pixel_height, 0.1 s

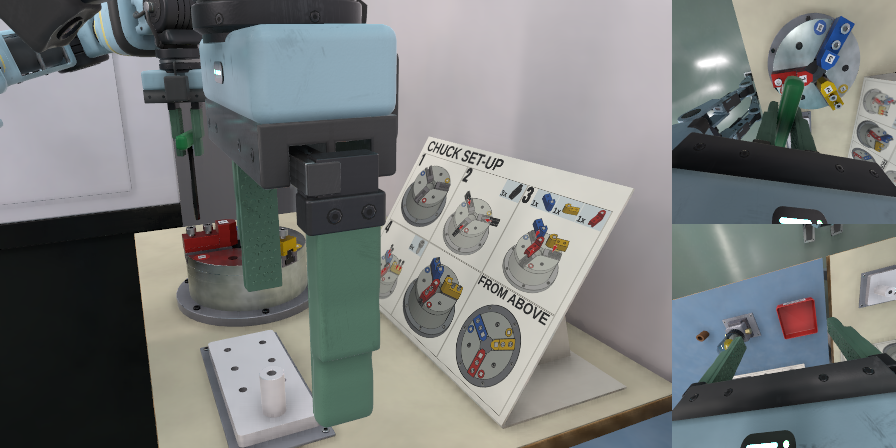R -22 113 217, 0 100 0, -36 0 93, 110. L -238 142 847, 0 100 0, 100 0 1, 17. Base. Camera 413, -1 31 95, 100 2 0

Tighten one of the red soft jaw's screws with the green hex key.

R292312300 L188148270500500500483 B500500500
